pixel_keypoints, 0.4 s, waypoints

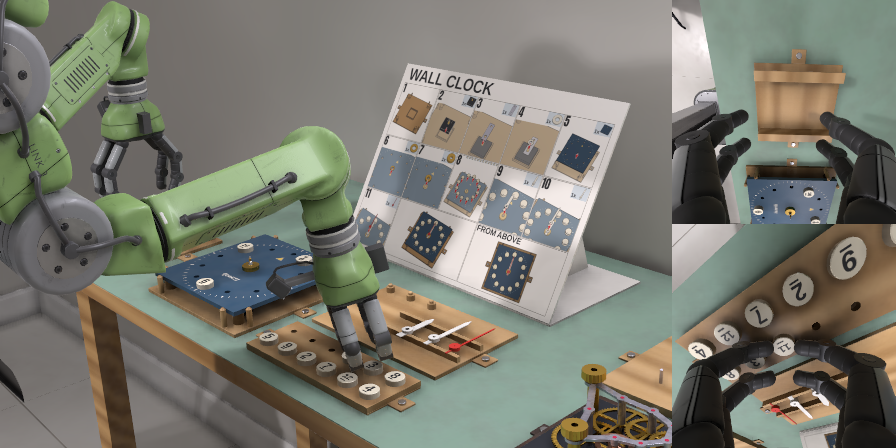R 37 159 1226, 25 89 38, -18 -34 92, 19, tips 18 -17 131, 18 18 131, -18 17 130, -18 -17 131. L -310 -52 1604, 6 93 35, 76 -27 59, 80, tips 18 48 147, 18 -48 147, -18 -48 146, -18 48 146. Base. Camera 588, -6 -93 -35

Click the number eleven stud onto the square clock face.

R505554498532689504527677492t500503497i500492497m500494498r500507497 L296341500333437501276463500t500500500i500500500m500500500r500500500 B501499500
